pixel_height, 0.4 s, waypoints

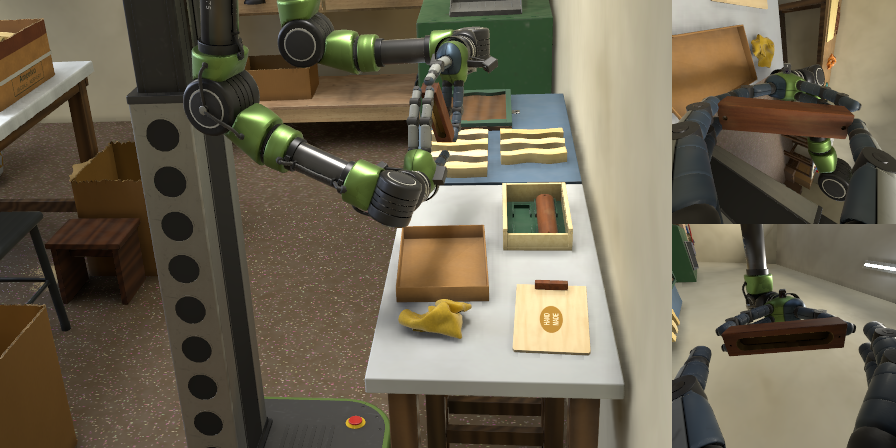R 136 567 1634, 31 -49 81, -24 -87 -44, 126, tips 0 -86 139, 12 85 140, -12 85 140. L 148 548 1666, -31 51 -81, -25 -86 -45, 126, tips 0 77 144, 12 -73 147, -12 -72 146. Base. Camera 826, -3 42 91, 100 7 0

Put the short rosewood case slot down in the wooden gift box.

R456162206448510512500t500499500i500501500m500501500 L473138203545485480491t500488504i500510503m500511503 B500500500
